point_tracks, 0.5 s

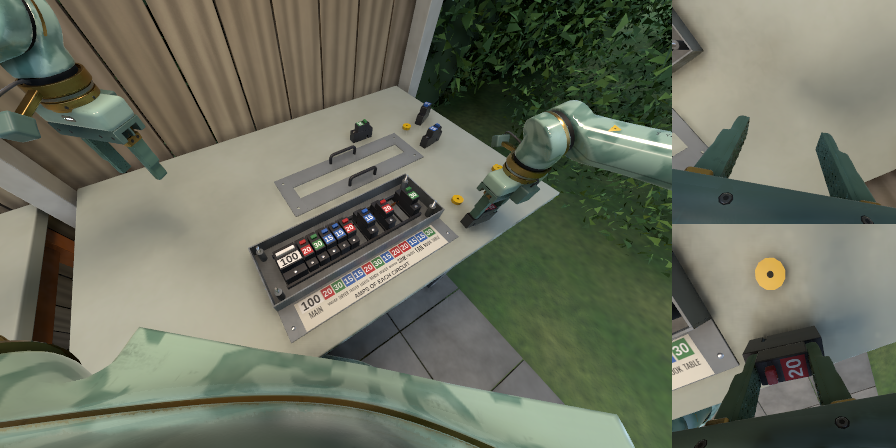R 359 -35 539, 0 55 84, 93 -31 20, 43. L -353 -101 401, 0 56 83, -97 -19 12, 66. Base. Head 9 56. Camera 489, 0 -55 -83
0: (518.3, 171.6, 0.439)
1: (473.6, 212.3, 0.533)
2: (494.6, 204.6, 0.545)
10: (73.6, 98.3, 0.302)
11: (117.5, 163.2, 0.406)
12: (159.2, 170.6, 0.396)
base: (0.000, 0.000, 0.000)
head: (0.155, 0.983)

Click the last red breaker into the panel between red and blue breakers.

0: (546.0, 121.4, 0.350)
1: (487.0, 178.4, 0.448)
2: (510.2, 175.3, 0.453)
10: (72.9, 98.4, 0.301)
11: (117.1, 163.3, 0.406)
12: (158.9, 170.7, 0.395)
head: (0.152, 0.982)
